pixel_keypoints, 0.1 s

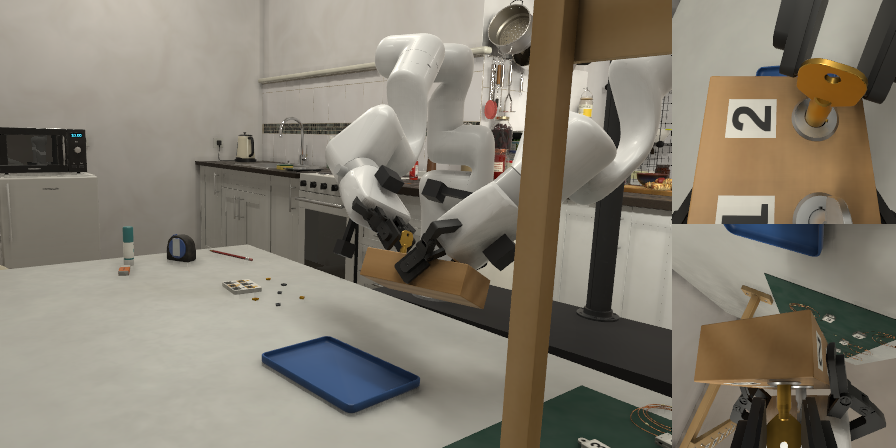R 87 18 818, 27 56 -78, 78 34 52, 21. L 119 70 742, -72 65 25, 56 32 77, 80. Camera 325, 3 -99 -15

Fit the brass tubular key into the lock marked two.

R531459499551520506560526493 L657488501601585496572561507
